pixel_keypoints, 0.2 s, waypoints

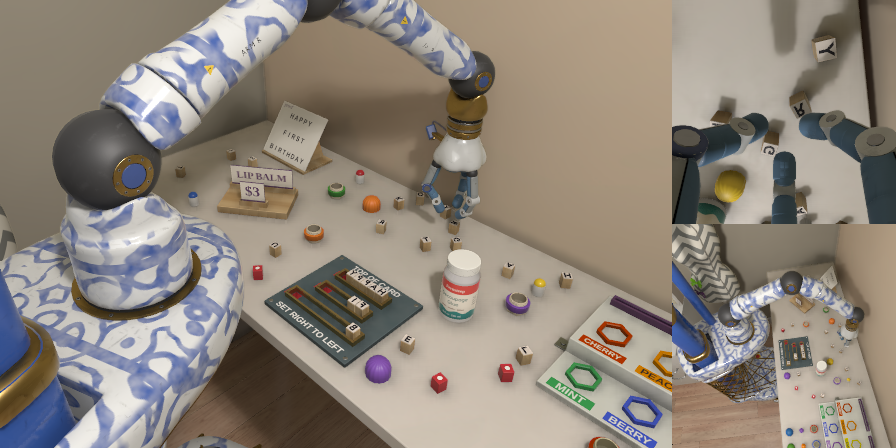R 219 -33 1048, -1 83 55, 100 4 -5, 27, tips 0 -22 147, 19 11 147, -18 11 146. Base. Camera 1361, 0 -83 -56

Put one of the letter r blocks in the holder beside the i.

R628388515609471516630474515t500500500i499499499m500500500 B500500500
